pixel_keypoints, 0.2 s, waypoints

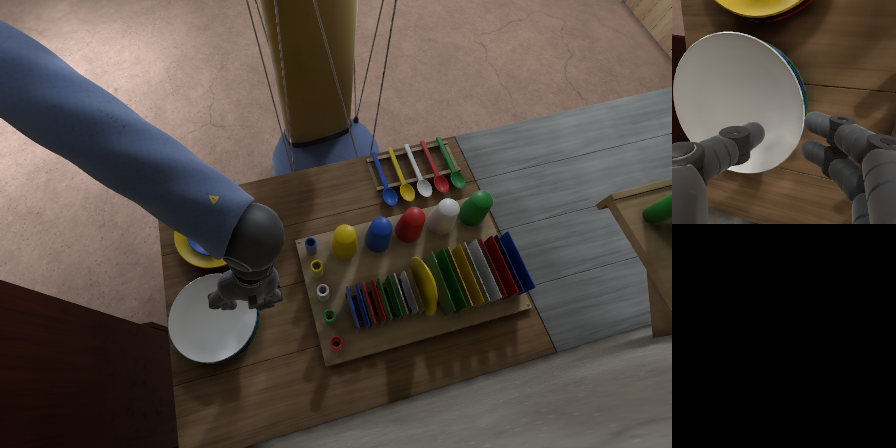R -196 167 814, -24 45 86, 93 -13 33, 37, tips 0 -30 177, 15 29 178, -15 28 178. Base. Camera 927, 1 -39 -92

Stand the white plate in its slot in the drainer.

R420593538406620536428614531t500504500i500496500m500496500 B500501500
